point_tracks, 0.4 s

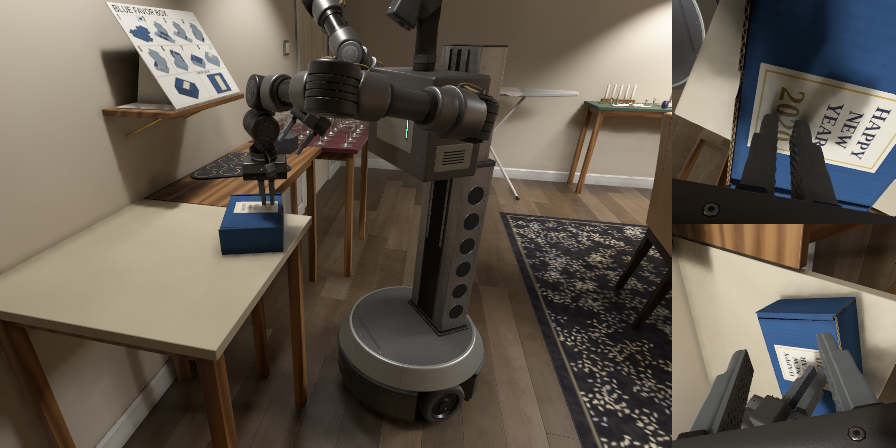R -130 -229 1121, -62 74 27, 78 53 35, 50. L -185 -66 1059, -2 81 58, -99 5 -10, 11. Base. Camera 1242, 1 -90 -43
0: (315.0, 109.2, 1.089)
1: (279.7, 136.0, 1.109)
2: (299.6, 150.5, 1.133)
10: (263.2, 158.5, 0.989)
11: (261.1, 198.9, 1.057)
12: (272.7, 198.5, 1.060)
base: (0.000, 0.000, 0.000)

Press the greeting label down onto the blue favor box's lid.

0: (314.9, 109.3, 1.089)
1: (279.6, 136.1, 1.109)
2: (299.5, 150.6, 1.133)
10: (265.6, 162.9, 0.995)
11: (261.8, 202.7, 1.063)
12: (273.4, 202.6, 1.066)
